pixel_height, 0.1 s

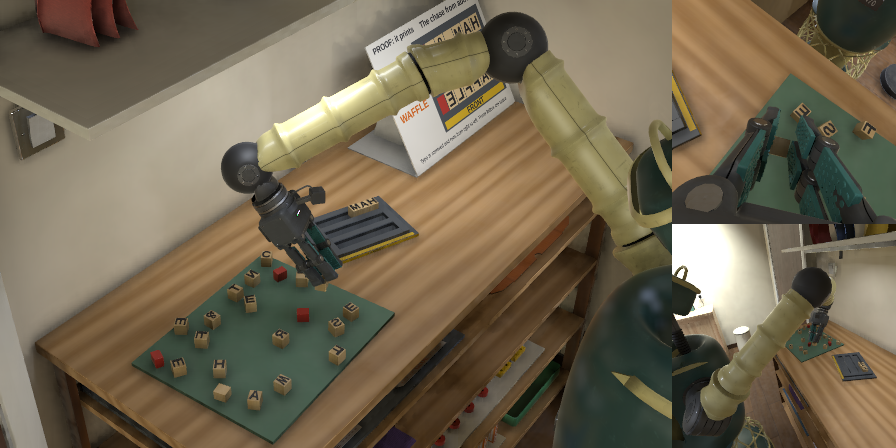R -18 1063 1292, 55 82 -14, -25 0 -97, 21. Base. Camera 1150, 0 60 80, 100 0 0

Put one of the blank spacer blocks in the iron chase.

R329250096500486500492 B500500500
